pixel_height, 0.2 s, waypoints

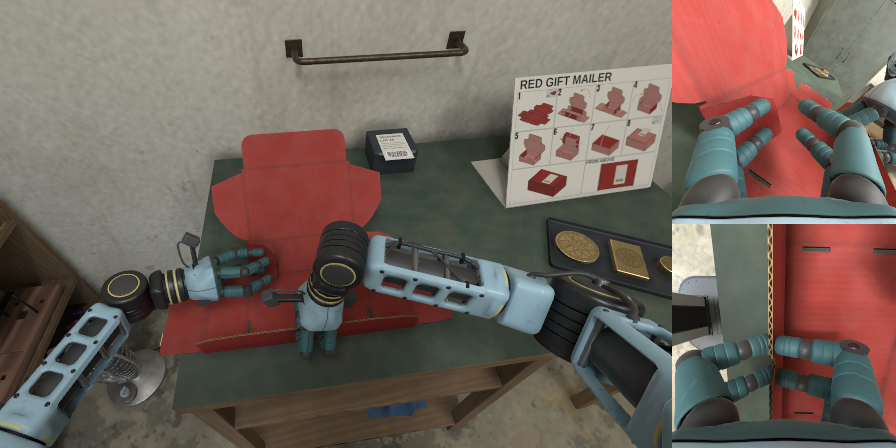R -49 557 247, -26 97 -4, -16 0 99, 0, tips 19 -14 107, 19 -1 103, -19 -1 102, -19 -14 107. L -143 525 364, 90 17 40, 44 -45 -78, 28, tips 19 22 131, 19 -22 131, -19 -21 131, -19 22 131. Base. Camera 593, 0 74 67, 100 0 0

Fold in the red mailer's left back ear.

R307331030500500500500t500506497i500494496m500495497r500511494 L260265067500500500501t500500500i500499500m500499500r500500500 B500500500
